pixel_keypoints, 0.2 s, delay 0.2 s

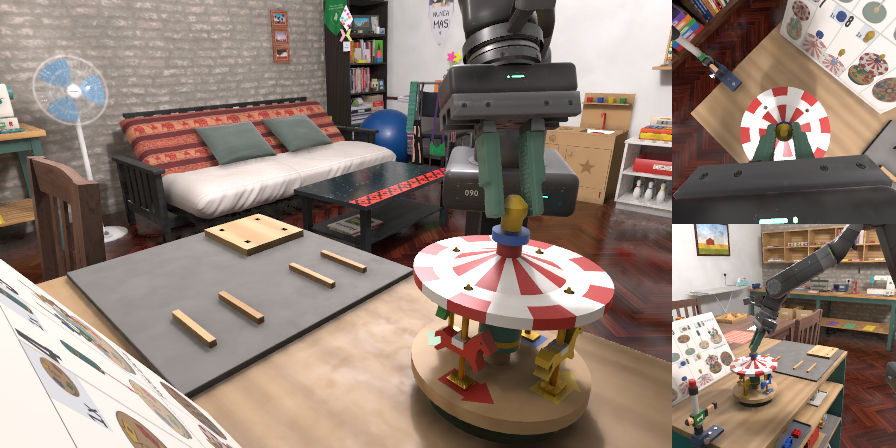R 158 -18 392, 3 99 -11, -100 3 -2, 23. Base. Camera 325, -3 -94 -34

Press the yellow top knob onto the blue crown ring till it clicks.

R666276499709466500642469499 B500500500
